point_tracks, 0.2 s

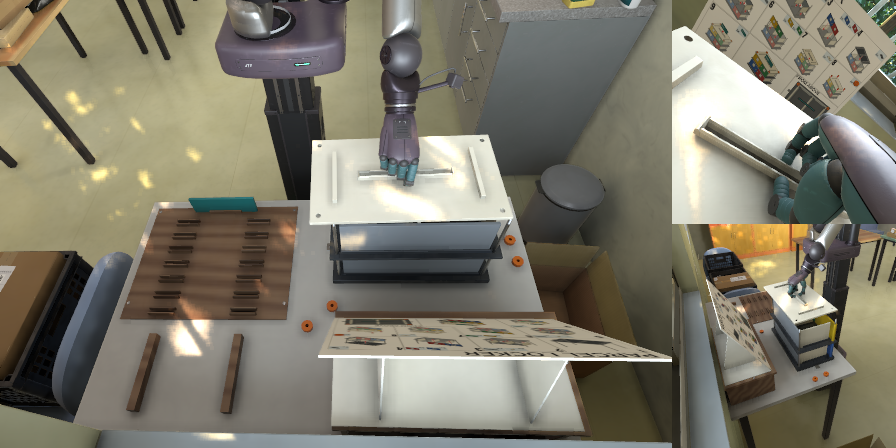R 144 -99 823, 6 57 82, -3 82 -57, 6, tips 17 32 107, 19 60 109, 6 45 62, -10 43 56, -22 42 51. Base. Camera 917, -6 -57 -82
0: (408.9, 132.4, 0.724)
1: (403.0, 171.3, 0.830)
2: (403.9, 180.5, 0.815)
3: (0.017, 0.032, 0.107)
4: (0.019, 0.060, 0.109)
5: (0.006, 0.045, 0.062)
6: (-0.010, 0.043, 0.056)
7: (-0.022, 0.042, 0.051)
base: (0.000, 0.000, 0.000)

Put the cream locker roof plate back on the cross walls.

0: (421.9, 132.6, 0.737)
1: (414.6, 171.9, 0.841)
2: (415.5, 178.9, 0.830)
3: (0.019, 0.051, 0.094)
4: (0.023, 0.037, 0.093)
5: (0.006, 0.045, 0.063)
